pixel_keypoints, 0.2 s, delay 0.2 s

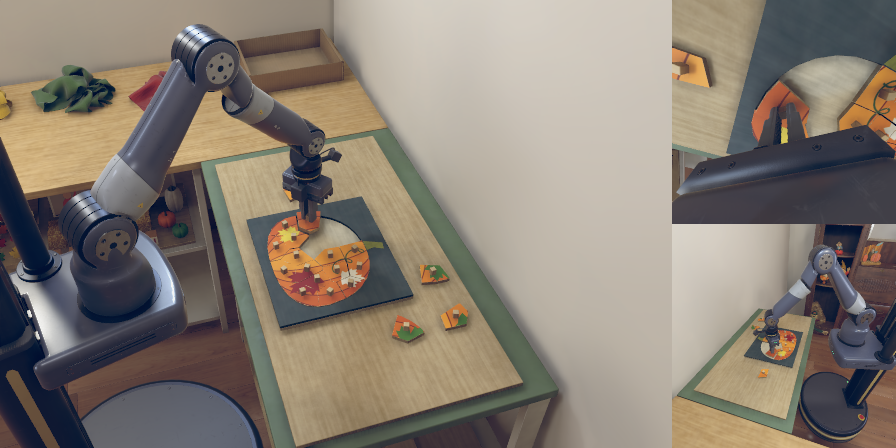R -65 -22 1593, 1 74 67, 84 36 -40, 11. Base. Camera 1915, 0 -74 -67

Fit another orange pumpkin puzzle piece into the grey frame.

R470431503469487501475491504 B500500500
